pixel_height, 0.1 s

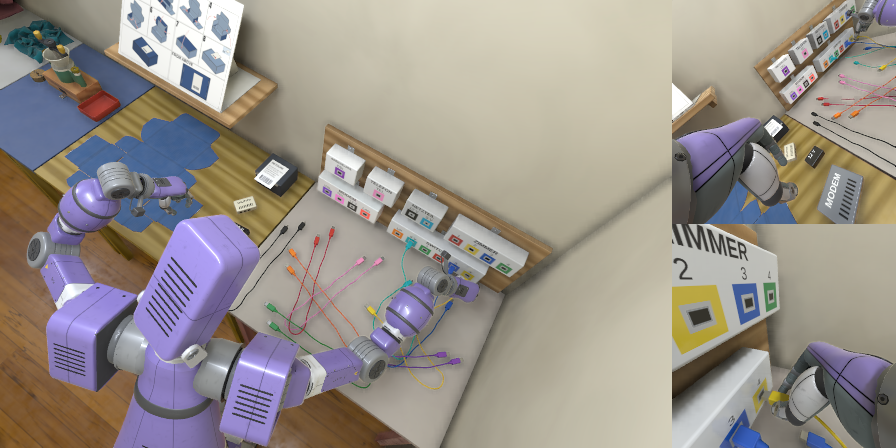R 543 1153 478, 33 81 49, 88 -7 -48, 5, tips 16 32 124, 16 58 126, 7 46 62, -10 44 55. L -350 988 607, 1 100 0, -77 0 -64, 15, tips 15 -25 124, 15 -68 125, 6 -43 75, -10 -40 67. Base. Camera 1251, 9 86 50, 99 -10 0

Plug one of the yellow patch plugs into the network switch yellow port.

R464281099500500500495t501513496i502487495m500500500r500500500 L180207263500500500501t500501500i501500500m500500500r500500500 B500500500
